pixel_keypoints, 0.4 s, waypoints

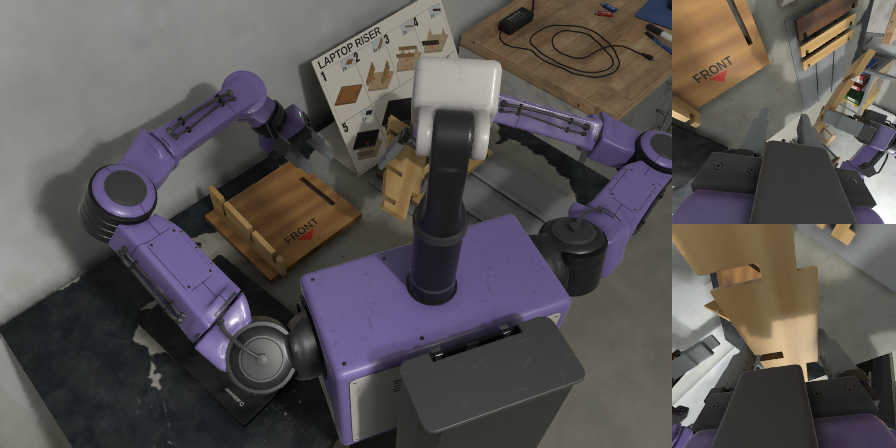R 136 -101 1246, -53 59 62, 84 49 25, 86. L -38 -129 1237, 61 47 63, 78 -50 -38, 42. Base. Camera 1113, -4 -63 -77

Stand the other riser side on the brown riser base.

R581374489520414471555448488 L459335492517369474496394485 B500500500
